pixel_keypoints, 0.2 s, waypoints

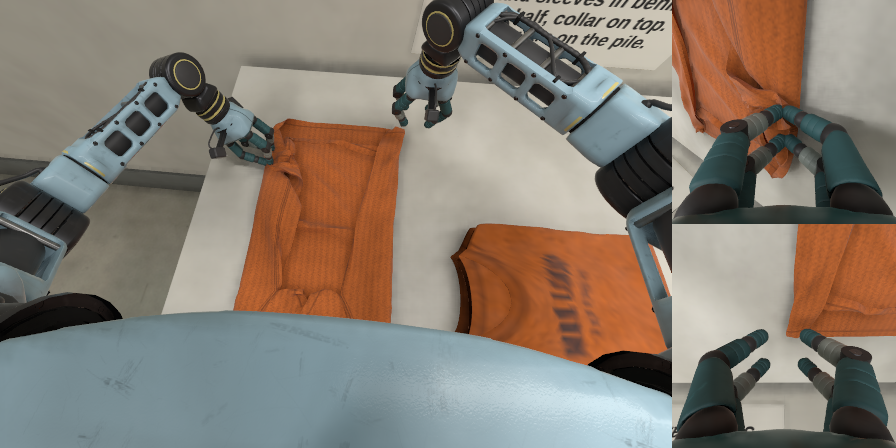R 164 -222 619, 2 24 97, -100 -9 4, 32, tips 19 -24 131, 19 24 131, -19 24 131, -19 -24 131. L -153 -157 681, 50 40 77, -86 12 50, 0, tips 18 5 131, 19 -7 133, -19 -3 131, -19 7 131. Base. Head 6 66. Camera 1392, 0 -40 -91

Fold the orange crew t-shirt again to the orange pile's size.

R597270499591336499569333499t500500499i500500501m500500500r500500500 L390336490427392494434389495t500479487i500535476m500529478r500470480 B501500500 E500500
